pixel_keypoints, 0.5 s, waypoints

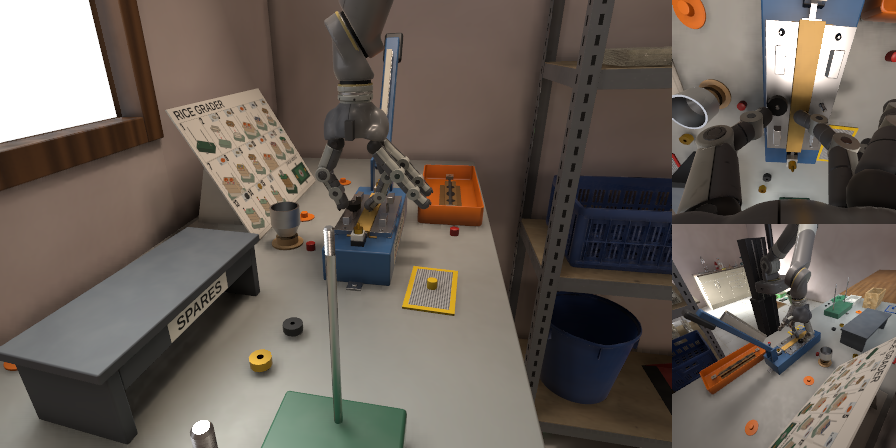R 39 -47 765, 3 92 38, 97 6 -22, 29, tips 0 -28 176, 30 125 157, 0 24 178, -30 122 159. Base. Camera 356, -4 -92 -39

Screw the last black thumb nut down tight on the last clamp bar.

R516334461498436466537437462t500491500i500500500m500511500r500503497 B500500499
